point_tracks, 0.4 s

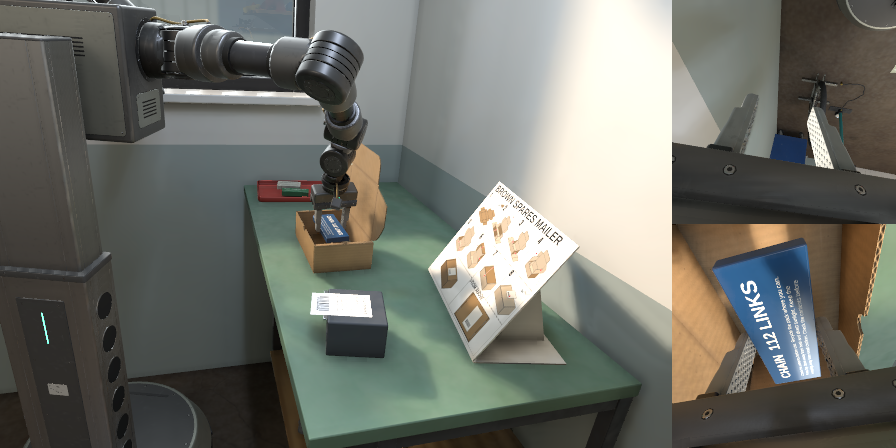R -14 2 1235, -9 77 63, -96 10 -26, 59. L -654 -312 1379, -48 80 36, 10 46 -88, 50. Base. Camera 1407, 6 -92 -38
0: (333.8, 186.8, 1.159)
1: (344.1, 222.5, 1.245)
2: (315.3, 225.4, 1.225)
10: (127.6, 81.3, 1.335)
11: (111.1, 121.2, 1.348)
12: (118.6, 115.1, 1.410)
base: (0.000, 0.000, 0.000)

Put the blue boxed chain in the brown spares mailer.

0: (333.3, 207.1, 1.179)
1: (343.1, 240.9, 1.264)
2: (315.7, 243.8, 1.245)
base: (0.000, 0.000, 0.001)
